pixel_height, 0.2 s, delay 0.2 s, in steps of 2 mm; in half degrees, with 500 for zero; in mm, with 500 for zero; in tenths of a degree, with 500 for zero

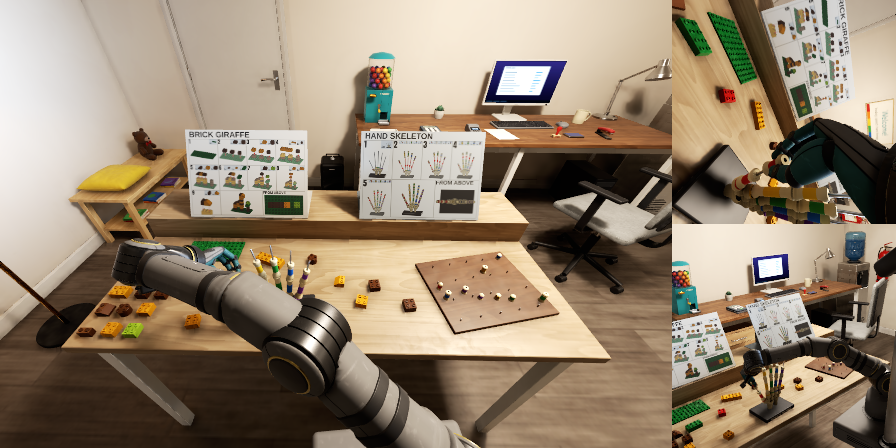R -242 478 408, 43 90 4, 3 -6 100, 5, tips 12 30 105, 20 47 105, 5 48 105. Base. Camera 1415, 0 62 79, 100 0 0

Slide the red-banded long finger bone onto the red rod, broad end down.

R240282457500500500495t502506498i499497499m500496498 B500500500
